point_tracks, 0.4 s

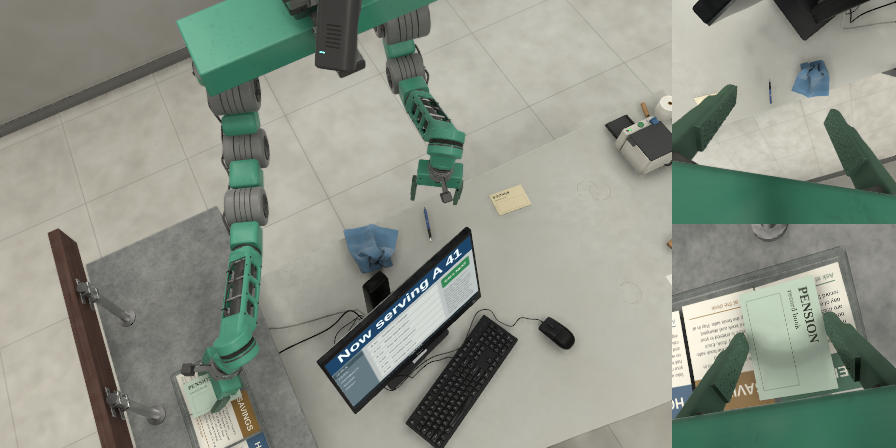R -308 406 1442, -39 59 71, -42 -80 43, 87. L 268 -73 1612, 3 48 87, -99 -11 10, 104. Base. Camera 1963, -11 -43 -90
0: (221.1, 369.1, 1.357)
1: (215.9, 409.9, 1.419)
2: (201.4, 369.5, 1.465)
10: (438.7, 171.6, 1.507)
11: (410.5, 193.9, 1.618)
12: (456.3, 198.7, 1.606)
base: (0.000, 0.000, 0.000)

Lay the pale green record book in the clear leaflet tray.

0: (222.3, 370.0, 1.365)
1: (216.7, 409.4, 1.428)
2: (203.0, 371.4, 1.472)
